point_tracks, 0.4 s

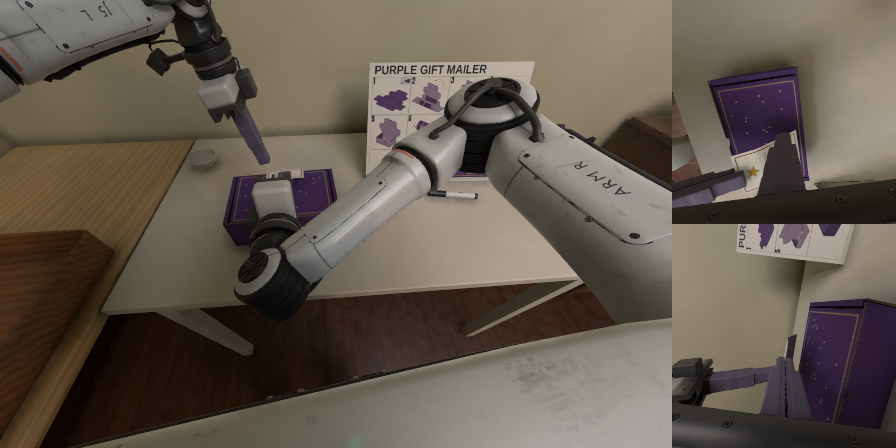R -101 -89 445, -13 -60 79, 3 80 60, 0. L -160 -146 490, 17 59 79, -14 -78 61, 0. Base. Camera 1235, 0 -62 -79
0: (280.6, 211.6, 0.350)
1: (283.4, 173.3, 0.439)
2: (285.1, 182.7, 0.451)
10: (232.8, 100.1, 0.395)
11: (262.4, 153.5, 0.496)
12: (261.8, 159.0, 0.484)
base: (0.000, 0.000, 0.000)

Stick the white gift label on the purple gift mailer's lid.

0: (282.5, 214.3, 0.354)
1: (284.7, 176.4, 0.443)
2: (286.4, 185.5, 0.455)
10: (240.1, 101.5, 0.398)
11: (267.9, 154.3, 0.499)
12: (267.5, 159.8, 0.486)
